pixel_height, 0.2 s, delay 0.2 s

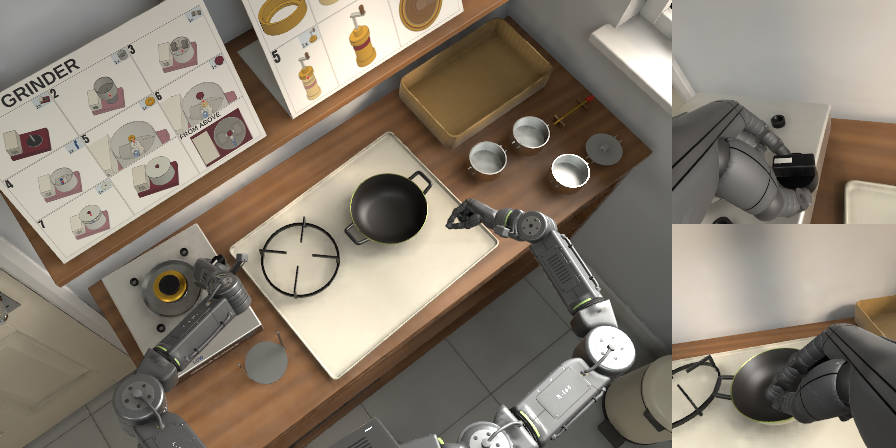R 251 1409 584, -73 64 -22, -29 0 96, 0, tips 8 38 103, 18 38 103, 5 37 58, -8 35 51, -18 34 47. L -299 1513 526, 15 87 48, 96 0 -29, 19, tips 13 -17 104, 13 -60 105, 5 -38 54, -9 -36 48, -18 -35 43. Base. Camera 1629, -1 92 38, 100 1 0

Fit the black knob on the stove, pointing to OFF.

R449224220t502499501i499500501m500500501r500500500l500500500 L212278122500542500485t502482496i502516496m500500499r500501500l500500500 B500500500
